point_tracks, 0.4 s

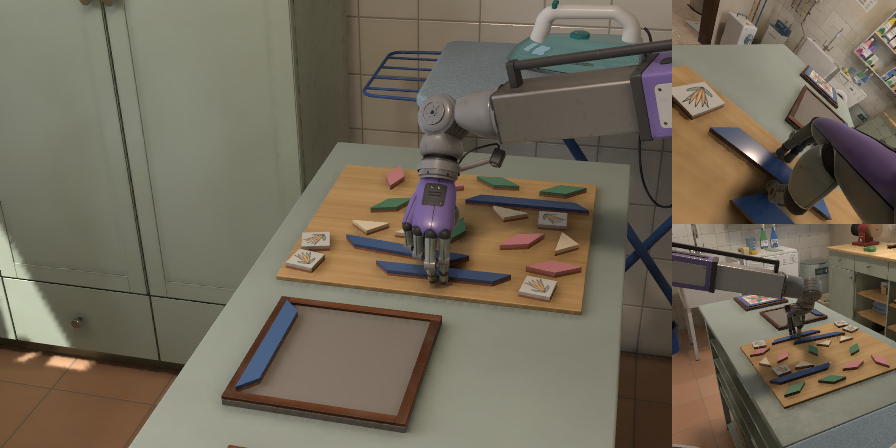R 162 67 1512, 4 88 47, -27 47 -84, 33, tips 15 23 122, 24 72 123, 7 72 123, -8 31 78, -18 32 70. Base. Camera 814, -4 -88 -48
0: (440.4, 196.9, 1.455)
1: (442.7, 257.7, 1.535)
2: (436.6, 275.1, 1.490)
3: (0.015, 0.023, 0.122)
4: (0.024, 0.072, 0.123)
5: (0.007, 0.072, 0.123)
6: (-0.008, 0.031, 0.078)
7: (-0.018, 0.032, 0.070)
base: (0.000, 0.000, 0.000)

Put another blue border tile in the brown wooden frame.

0: (440.4, 197.9, 1.456)
1: (442.2, 259.9, 1.532)
2: (437.0, 274.7, 1.494)
3: (0.015, 0.029, 0.122)
4: (0.024, 0.066, 0.123)
5: (0.007, 0.067, 0.123)
7: (-0.018, 0.032, 0.071)
